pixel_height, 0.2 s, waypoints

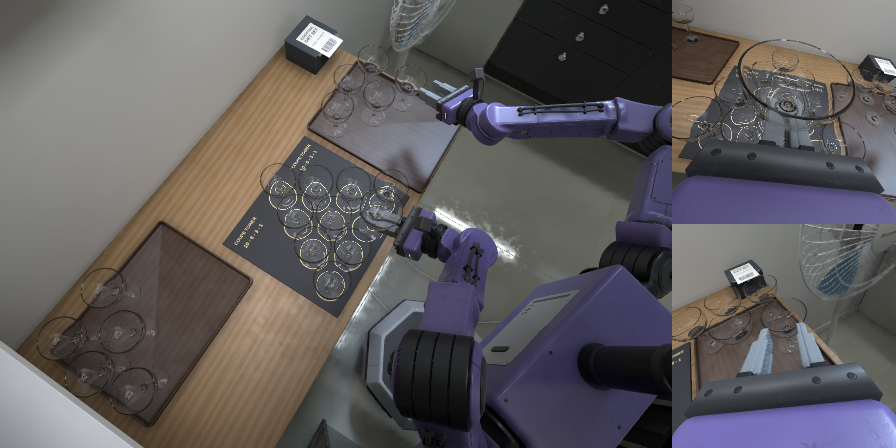R 293 777 633, -50 42 75, 83 0 56, 36. L 126 733 259, -79 42 45, 50 0 87, 10. Base. Camera 910, 6 95 32, 100 -6 0

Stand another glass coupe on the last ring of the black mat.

R429090133 L385217129500509500490 B500500500
